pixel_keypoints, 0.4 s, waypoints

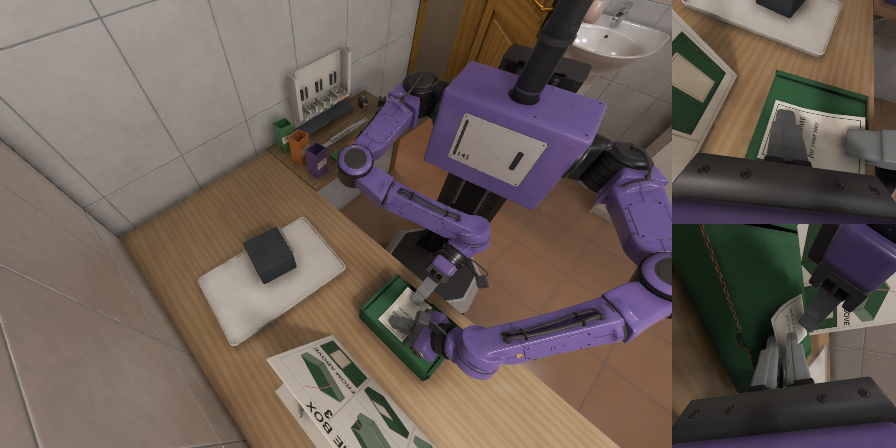R 206 189 766, -60 79 14, -41 -15 -90, 10. L 145 240 739, -59 0 81, 62 -64 45, 0. Base. Camera 844, -2 -56 -83

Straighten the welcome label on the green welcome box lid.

R622536487591592488589592487 L599668505560641505556651506 B500500500
